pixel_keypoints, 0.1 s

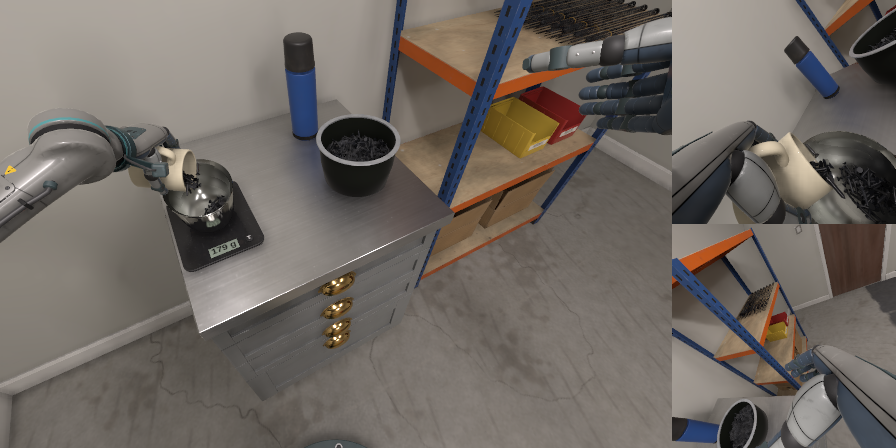R 234 -150 323, -52 -24 82, 85 -7 52, 93, tips 15 -10 122, 21 103 119, 4 105 123, -13 105 119, -28 101 98. L -319 -106 621, -9 42 90, -7 90 -43, 69, tips 14 -3 123, 21 -89 123, 3 -86 123, -13 -87 120, -27 -86 105. Camera 570, 0 -64 -77

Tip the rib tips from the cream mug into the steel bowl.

R892238499 L309352500329441504340393495t503446482i500527499m501518497r500505500l500501501
